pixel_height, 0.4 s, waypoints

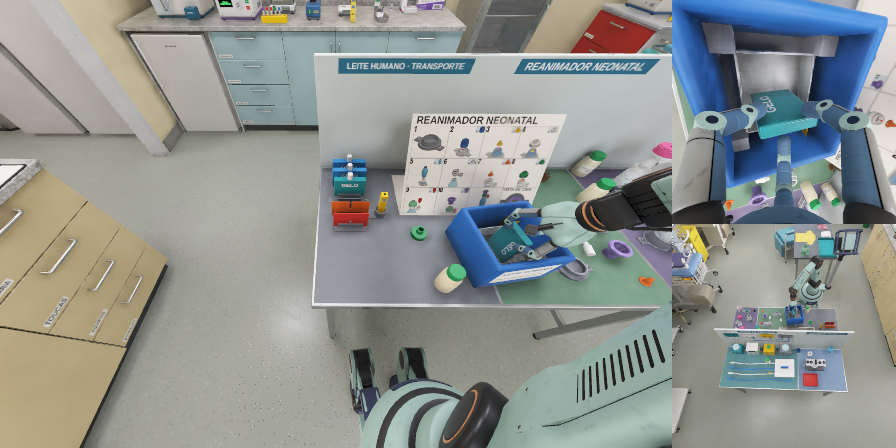R 463 475 299, -7 94 33, 33 -29 90, 47, tips 0 -31 147, 27 16 146, -27 16 146. Base. Head -3 55. Camera 593, 0 82 58, 100 0 0

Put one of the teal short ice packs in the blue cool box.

R517236109500500500497t500503500i498498500m502499500
